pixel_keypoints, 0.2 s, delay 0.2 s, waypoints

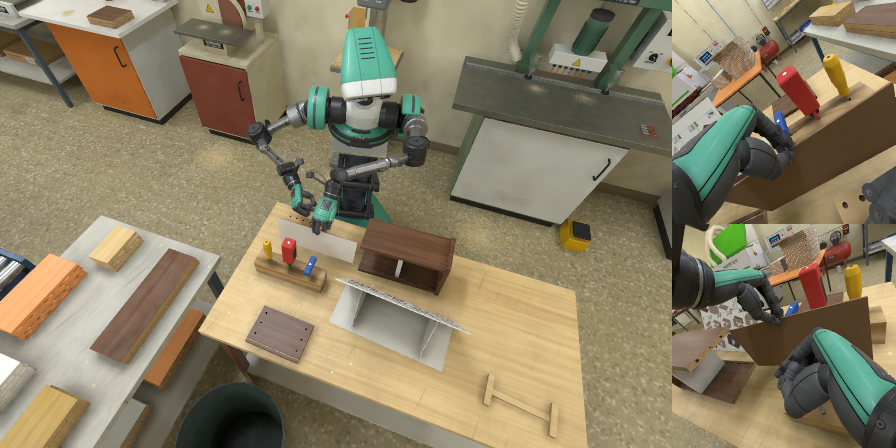R -75 -51 1368, 80 56 22, -33 71 -62, 0, tips 21 44 81, 17 48 125, 6 44 74, -10 40 66, -23 39 60. L -72 24 1273, -17 73 66, 33 -59 74, 0, tips 16 -38 123, 24 -49 125, 6 -49 125, -10 -43 56, -22 -41 51. Base. Camera 1209, 3 -60 -80

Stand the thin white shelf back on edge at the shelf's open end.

R456454500481477500480482500t500500500i499501500m500500501r500500501l500500501 L486474504483509504481513504t508455470i491526486m497526479r500500500l501501500 B500500500
